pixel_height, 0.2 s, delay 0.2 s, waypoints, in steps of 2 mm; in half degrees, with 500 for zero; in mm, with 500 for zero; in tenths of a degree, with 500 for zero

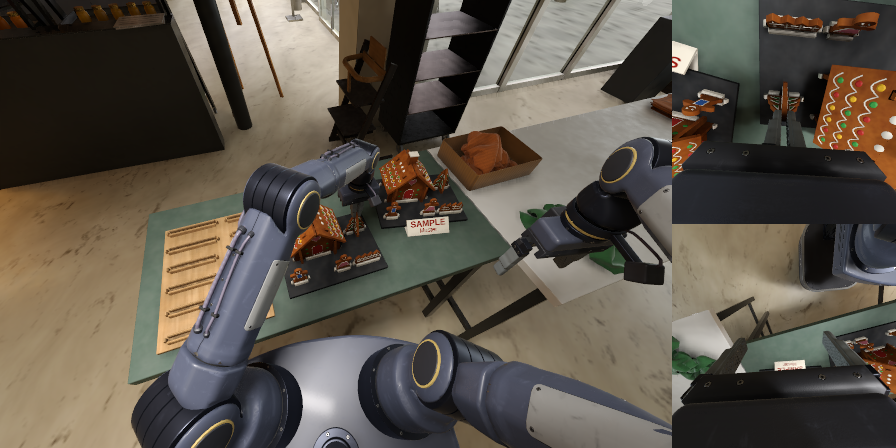R 361 419 214, 0 100 0, -99 0 -12, 110. L 63 626 503, 0 100 0, -95 0 -32, 7. Base. Camera 1537, 0 81 59, 100 0 0

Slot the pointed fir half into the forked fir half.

R531263559500500500500 L355213453500500500493 B500499500
